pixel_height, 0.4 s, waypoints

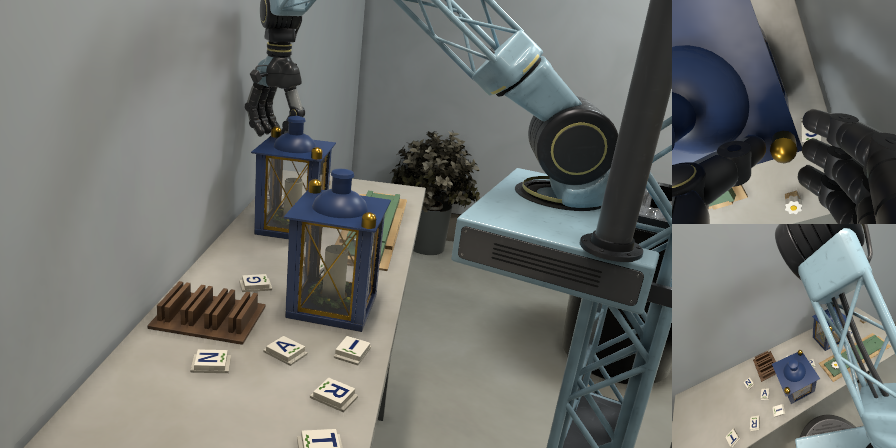R -120 416 1619, 0 100 0, -83 0 56, 34, tips 0 -29 176, 30 25 178, 0 28 178, -30 26 178. Camera 651, 3 38 92, 100 -7 0

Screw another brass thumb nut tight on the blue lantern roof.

R276126235500489500501t500500500i500501500m500500500r500502500
